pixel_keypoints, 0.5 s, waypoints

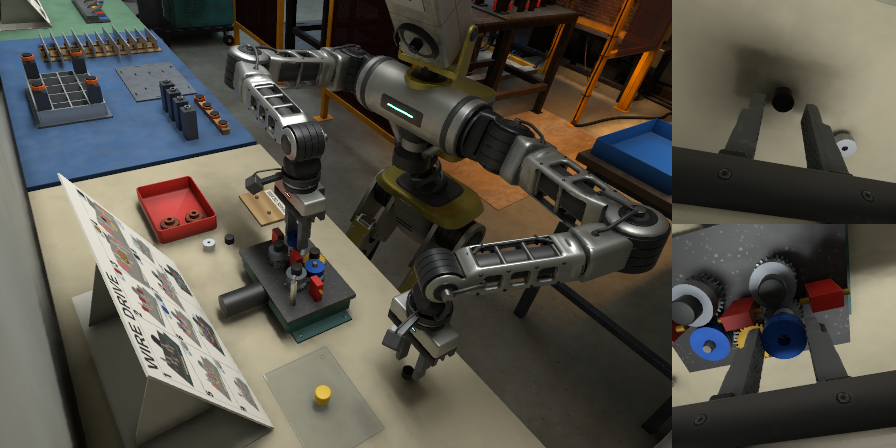R -77 24 911, -11 78 62, -54 -57 62, 37. L 126 234 790, -9 78 62, -54 -57 62, 34. Base. Camera 1517, 10 -78 -62

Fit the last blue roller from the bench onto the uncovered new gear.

R463450510465535513454514505 L588635500563687500583722500 B500500500
